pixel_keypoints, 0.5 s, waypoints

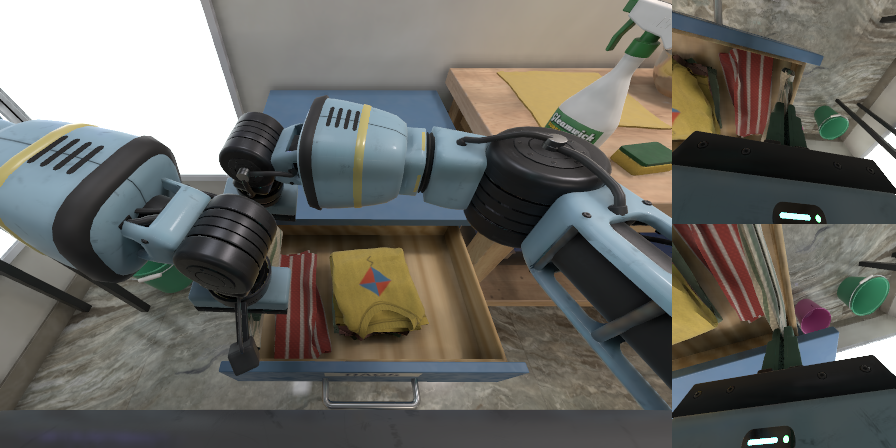R -136 8 511, -16 49 86, -99 -8 -14, 3. L -131 138 408, -16 57 80, -99 -8 -13, 3. Base. Head 0 52. Camera 571, 0 -62 -79

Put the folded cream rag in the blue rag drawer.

R431479585441524569427523568 L414609607413646580429646582 B500500500
